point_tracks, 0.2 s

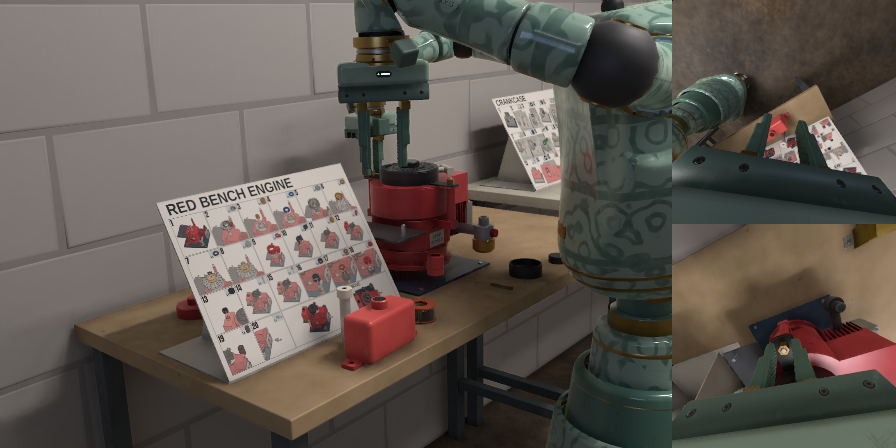R 80 -121 1662, 5 97 24, 78 -18 60, 22. L 62 -85 966, 4 97 25, -100 5 -2, 34. Base. Camera 1263, -5 -97 -24
0: (369.2, 113.1, 1.634)
1: (364.0, 169.2, 1.650)
2: (378.3, 166.6, 1.675)
10: (380.8, 60.9, 0.937)
11: (362.1, 157.7, 0.966)
12: (404.6, 155.7, 0.967)
base: (0.000, 0.000, 0.000)

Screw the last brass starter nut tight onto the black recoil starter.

0: (369.1, 112.8, 1.634)
1: (367.4, 169.3, 1.643)
2: (374.4, 166.2, 1.681)
10: (380.8, 61.0, 0.937)
11: (362.1, 157.9, 0.966)
12: (404.6, 155.9, 0.967)
